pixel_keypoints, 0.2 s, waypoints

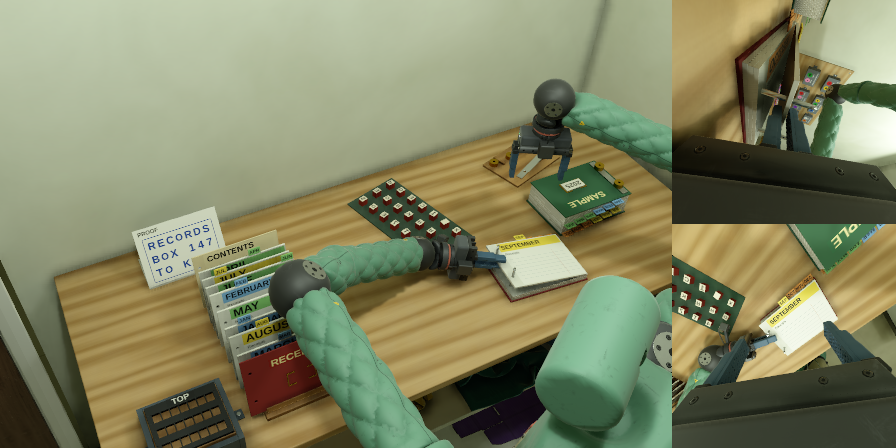R 474 -121 1740, 0 72 70, 100 6 -7, 102. L 405 93 1817, 99 10 8, 13 -75 -65, 8. Base. Camera 1388, -1 -72 -70

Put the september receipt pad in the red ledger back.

R708362500 L614548500664543496659565504 B500500500
